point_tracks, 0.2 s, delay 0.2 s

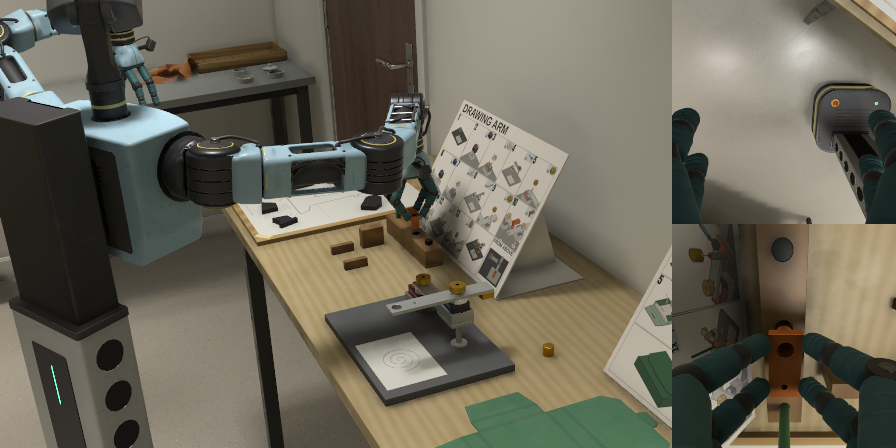R 161 -30 1875, 8 91 41, -94 21 -27, 20, tips 18 -17 130, 19 20 131, -19 18 131, -19 -18 130. L -484 -296 2103, 8 91 40, 76 20 -61, 112, tips 19 66 131, 19 -66 131, -19 -66 131, -19 66 131. Base. Camera 830, -8 -91 -40
0: (408.5, 155.6, 1.826)
1: (419.9, 207.1, 1.880)
2: (402.6, 210.9, 1.870)
3: (0.018, -0.017, 0.130)
4: (0.019, 0.020, 0.131)
5: (-0.019, 0.018, 0.131)
6: (-0.019, -0.018, 0.130)
10: (122.4, 48.2, 2.055)
11: (148.8, 101.7, 2.063)
12: (114.3, 95.1, 2.144)
13: (0.019, 0.066, 0.131)
14: (0.019, -0.066, 0.131)
15: (-0.019, -0.066, 0.131)
16: (-0.019, 0.066, 0.131)
base: (0.000, 0.000, 0.000)

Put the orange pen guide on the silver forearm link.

0: (408.2, 153.3, 1.804)
1: (416.2, 206.4, 1.855)
2: (404.8, 208.4, 1.850)
3: (0.018, -0.012, 0.130)
4: (0.019, 0.014, 0.129)
5: (-0.019, 0.013, 0.129)
6: (-0.019, -0.014, 0.129)
10: (122.5, 48.2, 2.055)
11: (148.9, 101.7, 2.063)
12: (114.4, 95.1, 2.144)
